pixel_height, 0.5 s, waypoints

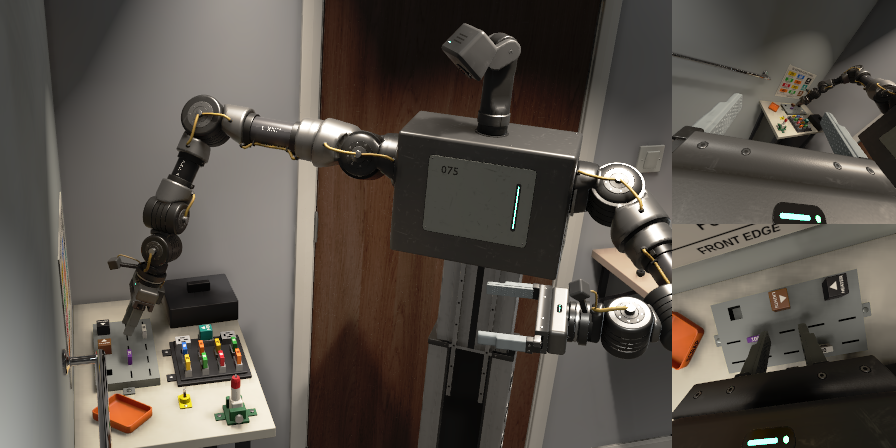R -438 1021 1686, -39 92 -11, -28 0 96, 40. L 277 655 1164, -96 7 27, 25 -23 94, 110. Base. Camera 1108, 2 40 92, 100 -5 0

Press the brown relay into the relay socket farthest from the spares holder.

R103335063501500497500 L488312452 B500500500
